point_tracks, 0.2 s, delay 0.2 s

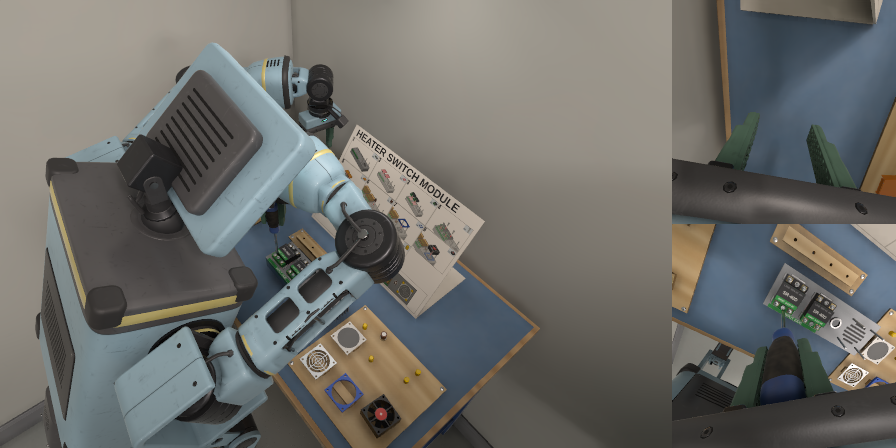R -142 -13 1002, -4 68 73, 99 12 -5, 29. L -47 -230 1300, -3 64 76, -85 38 -36, 51. Base. Camera 973, 4 -64 -76
0: (268.4, 177.4, 0.913)
1: (261.5, 216.1, 1.003)
2: (282.8, 218.6, 1.000)
10: (319.1, 110.4, 1.209)
11: (308.5, 148.6, 1.288)
12: (329.3, 140.9, 1.313)
base: (0.000, 0.000, 0.000)

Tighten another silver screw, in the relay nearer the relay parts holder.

0: (267.0, 177.9, 0.912)
1: (269.8, 219.7, 0.997)
2: (276.3, 214.8, 1.007)
10: (319.1, 110.5, 1.209)
11: (308.5, 148.6, 1.288)
12: (329.3, 141.0, 1.313)
